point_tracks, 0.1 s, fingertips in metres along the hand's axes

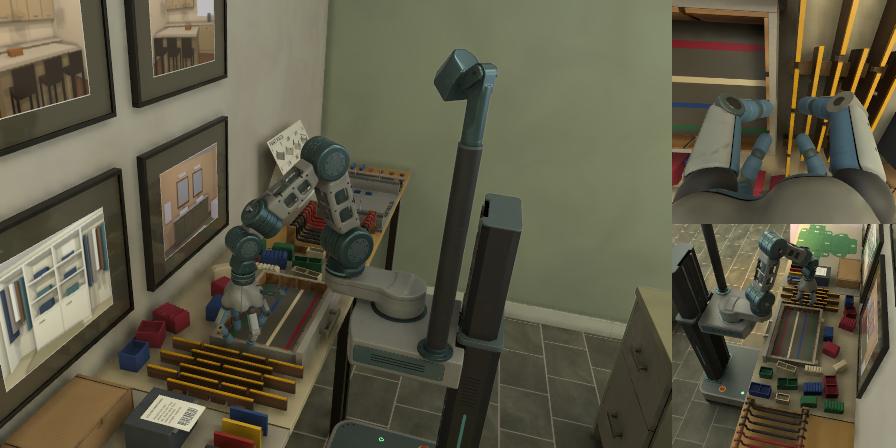R -240 283 1462, -6 91 42, -84 18 -51, 52, tips 0 -33 158, 39 0 158, 0 39 158, -39 0 158. Base. Camera 1749, 7 -91 -41
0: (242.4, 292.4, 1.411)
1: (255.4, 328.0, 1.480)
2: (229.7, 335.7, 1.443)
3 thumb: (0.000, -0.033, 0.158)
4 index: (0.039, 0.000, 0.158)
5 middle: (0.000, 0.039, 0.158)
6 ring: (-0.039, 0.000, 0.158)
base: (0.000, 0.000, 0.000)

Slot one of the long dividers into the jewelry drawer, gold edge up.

0: (239.7, 302.0, 1.409)
1: (248.8, 338.9, 1.471)
2: (230.4, 343.8, 1.446)
3 thumb: (0.000, -0.021, 0.158)
4 index: (0.026, 0.000, 0.158)
5 middle: (0.000, 0.026, 0.158)
6 ring: (-0.026, 0.000, 0.158)
